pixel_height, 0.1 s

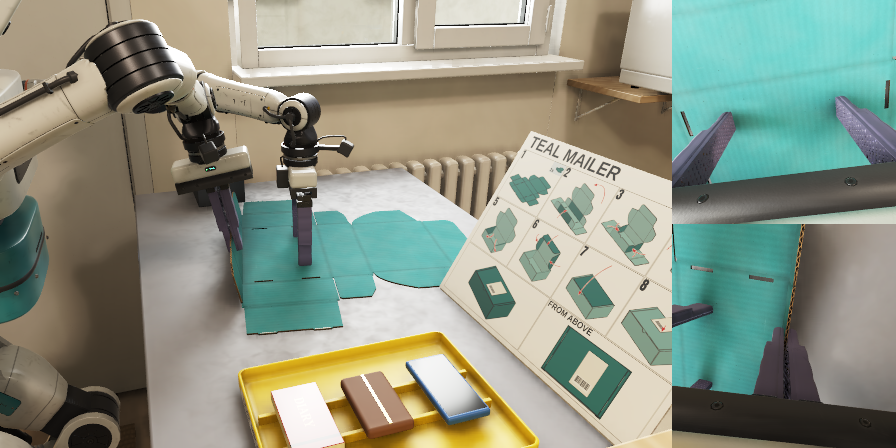R -182 446 960, 19 98 3, -97 19 -14, 3. L -65 485 1038, 0 100 0, 14 0 -99, 118. Base. Camera 500, 0 39 92, 100 0 0

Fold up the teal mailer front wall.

R232243051499501502497 L299249003500500502501 B500500500
